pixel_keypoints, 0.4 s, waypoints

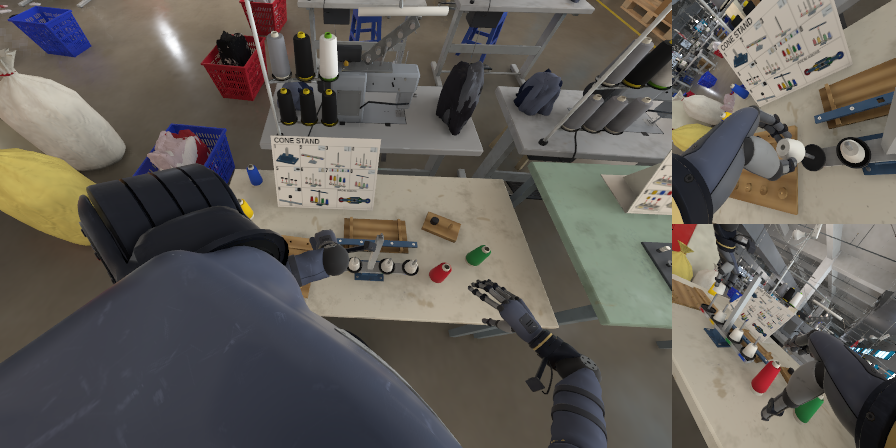R 418 235 698, -34 -3 94, -42 -89 -18, 96, tips 15 -12 123, 21 106 124, 4 106 125, -13 107 122, -28 104 102. L -20 89 782, 0 50 87, 28 83 -48, 28, tips 14 -24 125, 24 -67 125, 6 -67 125, -10 -43 56, -22 -42 51. Base. Head 44 60. Camera 890, 0 -50 -87

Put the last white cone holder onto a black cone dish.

R686644500r500500500 L492515508495547511492534502t501491498i500504499m500505498r500501500l500501500 B500500500 E499500
